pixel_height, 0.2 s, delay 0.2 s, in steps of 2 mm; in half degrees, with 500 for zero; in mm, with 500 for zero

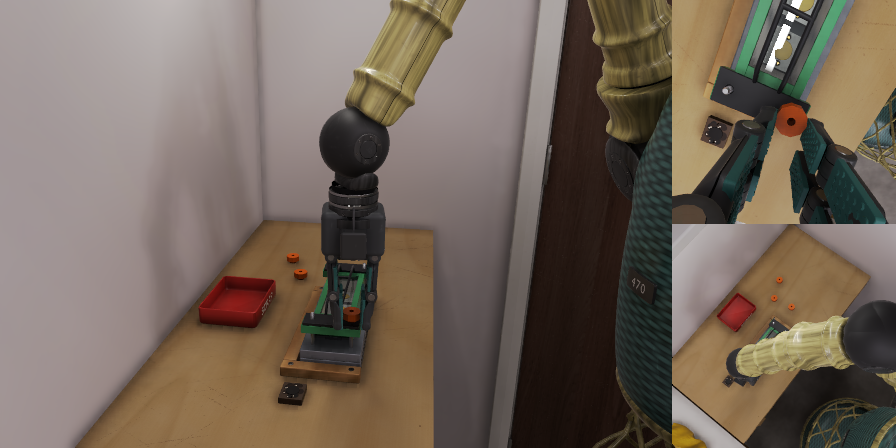R 25 379 714, 1 100 0, 100 -1 -2, 24. Camera 1364, 0 34 94, 100 -1 0

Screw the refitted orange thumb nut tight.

R342308492500568501498
